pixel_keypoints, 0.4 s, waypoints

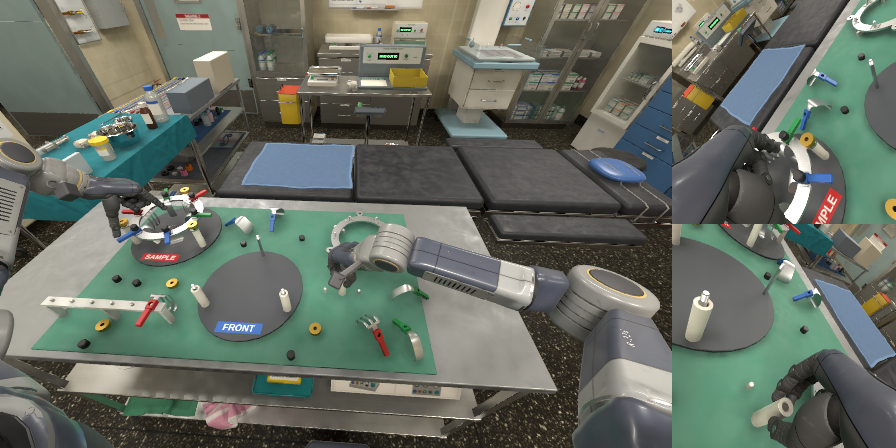R 17 139 640, 0 73 68, -61 -54 58, 13, tips 15 32 124, 23 60 125, 6 60 125, -9 41 64, -21 39 58. L -490 -13 638, 0 73 68, -53 58 -62, 72, tips 15 12 123, 15 -105 124, 6 -44 74, -10 -40 66, -21 -38 60. Base. Camera 606, 0 -73 -68

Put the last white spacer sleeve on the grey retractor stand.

R493508471497563481491556469t501509498i499494498m499495498r499500495l501501497 L277430499289506503322477496t500500500i501500500m500500500r500500501l500500500 B500500500
